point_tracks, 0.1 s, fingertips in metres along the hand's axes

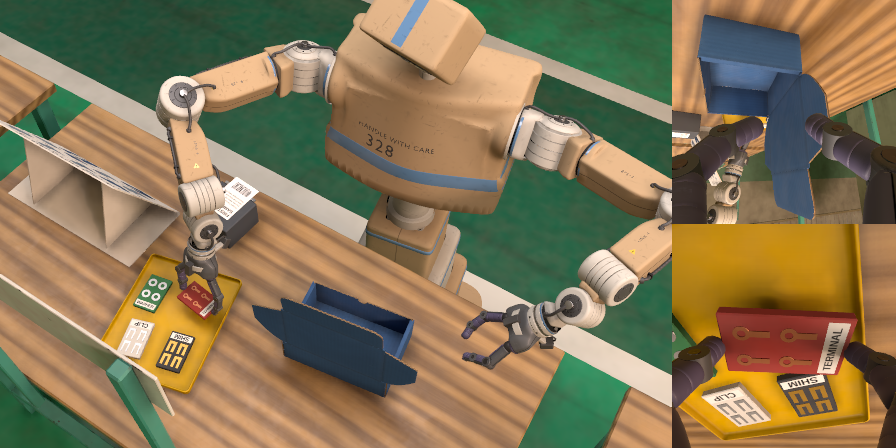R -312 166 1638, -16 73 67, 77 51 -37, 85, tips 0 -50 146, 0 51 147. L 257 233 1390, -71 37 60, -7 81 -59, 29, tips 0 23 146, 0 -22 146. Base. Camera 2333, 0 -58 -81
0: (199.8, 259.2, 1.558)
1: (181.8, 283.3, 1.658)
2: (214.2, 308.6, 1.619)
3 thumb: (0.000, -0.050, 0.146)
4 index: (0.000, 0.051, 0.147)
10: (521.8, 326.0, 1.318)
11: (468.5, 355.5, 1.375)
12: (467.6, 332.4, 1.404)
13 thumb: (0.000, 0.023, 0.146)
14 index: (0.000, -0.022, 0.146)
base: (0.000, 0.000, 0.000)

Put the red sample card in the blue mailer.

0: (213.7, 252.1, 1.538)
1: (196.7, 280.3, 1.633)
2: (227.2, 300.0, 1.603)
3 thumb: (0.000, -0.039, 0.146)
4 index: (0.000, 0.033, 0.147)
10: (521.9, 325.9, 1.318)
11: (468.7, 355.3, 1.375)
12: (467.8, 332.3, 1.404)
13 thumb: (0.000, 0.024, 0.146)
